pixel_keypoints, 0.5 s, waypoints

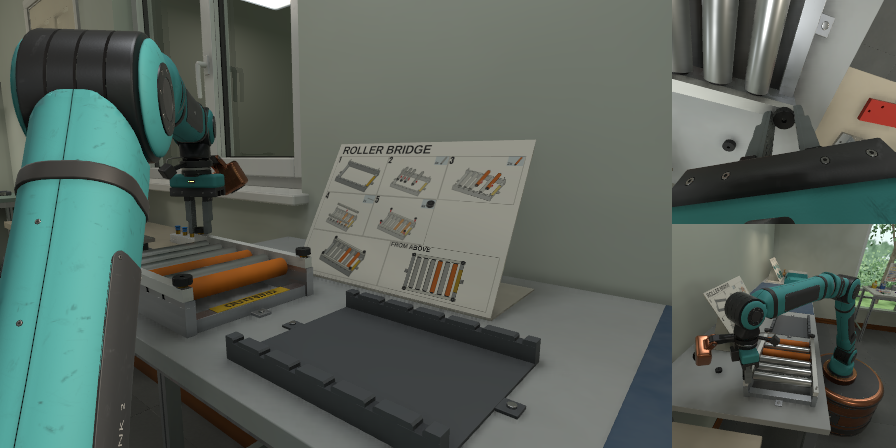R -307 9 985, 1 99 17, -98 -3 21, 26. Camera 248, -1 -99 -16

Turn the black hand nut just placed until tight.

R361425501366506497363504505
